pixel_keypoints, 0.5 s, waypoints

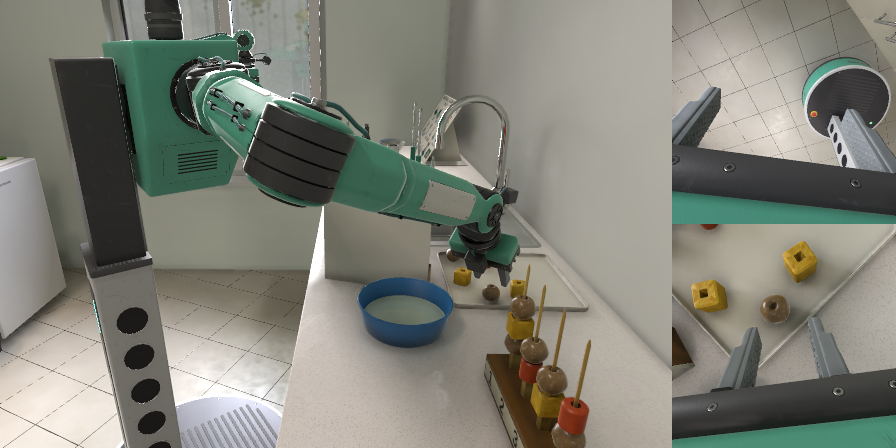R 301 99 904, 38 61 70, 76 22 -61, 43. L -312 -429 1659, 1 93 36, 55 29 -78, 110. Base. Camera 1409, -1 -93 -36

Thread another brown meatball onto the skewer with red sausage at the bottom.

R648518544641563540671575545 L410266500 B500500500
